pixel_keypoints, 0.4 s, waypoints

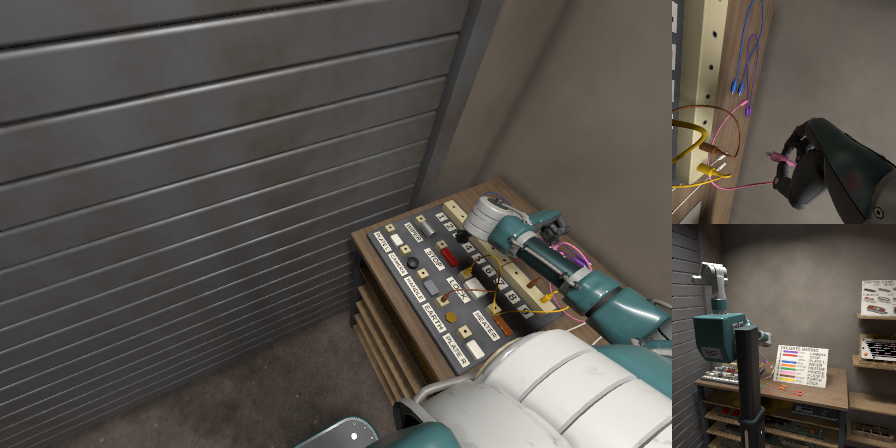R 499 61 649, 73 69 5, 58 -65 50, 1, tips 18 35 106, 19 56 108, 6 46 63, -10 43 55, -22 42 50. Base. Head -25 52. Camera 1592, 0 -61 -79

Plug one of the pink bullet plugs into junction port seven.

R661501585695554589696547583t502517490i503483489m500500500r499499501l500500500 B500500500 E500500
